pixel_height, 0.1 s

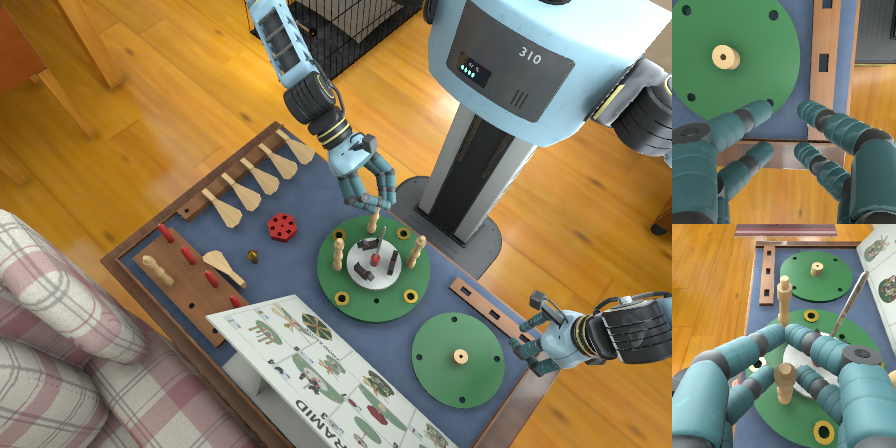R 102 710 392, 59 58 -56, -68 -1 -73, 0, tips 19 -6 130, 19 7 131, -19 16 131, -19 -14 131. L 350 771 151, -21 97 12, 68 5 74, 17, tips 19 17 131, 19 -17 131, -19 -16 131, -19 16 131. Base. Camera 884, 2 90 44, 100 -3 0

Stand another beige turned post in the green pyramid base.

R380202168t500502499i500497498m500494498r500506498 L528342114500500500499i500500500m500500500r500500500 B500500500
